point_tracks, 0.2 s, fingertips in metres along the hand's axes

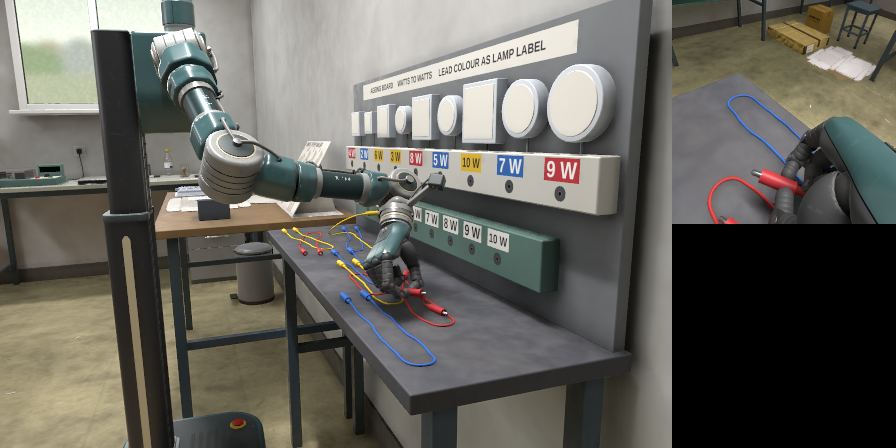R 127 125 825, 37 91 -18, -71 15 -69, 0, tips 16 36 105, 19 57 107, 6 44 64, -10 41 57, -22 41 52. Base. Camera 1085, -3 -98 -18
0: (382.6, 232.3, 0.847)
1: (413.8, 296.1, 0.832)
2: (406.7, 299.2, 0.818)
3 thumb: (0.016, 0.036, 0.105)
4 index: (0.019, 0.057, 0.107)
5 middle: (0.006, 0.044, 0.064)
6 ring: (-0.010, 0.041, 0.057)
7 little: (-0.022, 0.041, 0.052)
base: (0.000, 0.000, 0.000)

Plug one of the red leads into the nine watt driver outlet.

0: (385.1, 225.8, 0.854)
1: (417.4, 287.8, 0.847)
2: (412.0, 290.9, 0.831)
3 thumb: (0.018, 0.046, 0.100)
4 index: (0.021, 0.046, 0.101)
5 middle: (0.006, 0.044, 0.062)
6 ring: (-0.010, 0.041, 0.056)
7 little: (-0.022, 0.042, 0.050)
